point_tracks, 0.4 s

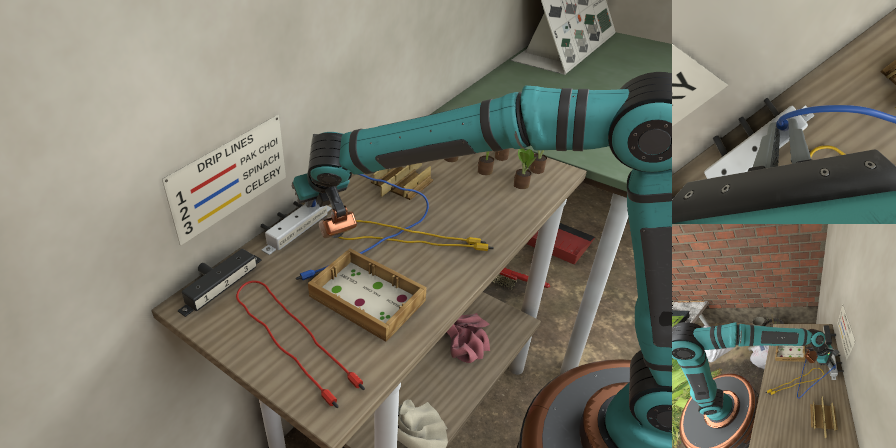R -51 -54 1358, -19 32 93, 91 -29 29, 14. Camera 863, -4 -78 -63
0: (321.5, 178.3, 1.247)
1: (305.5, 201.2, 1.353)
2: (319.5, 197.0, 1.363)

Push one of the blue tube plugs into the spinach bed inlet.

0: (321.4, 178.2, 1.247)
1: (301.3, 202.3, 1.350)
2: (323.4, 195.7, 1.366)
